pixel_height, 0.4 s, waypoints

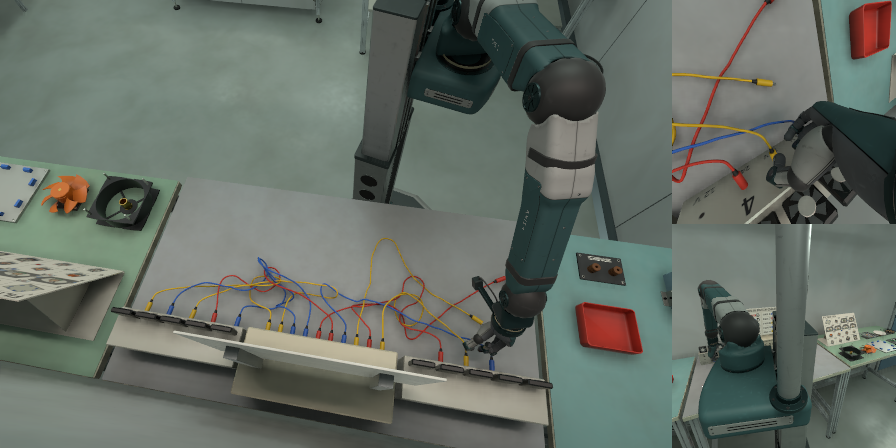R 310 872 93, -56 72 -40, 79 61 -2, 14, tips 17 27 106, 17 68 107, 6 44 74. Base. Camera 943, -1 90 44, 100 1 0

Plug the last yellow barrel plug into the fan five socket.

R475335080492545481499t500500500i500499500m500500499 B500500500
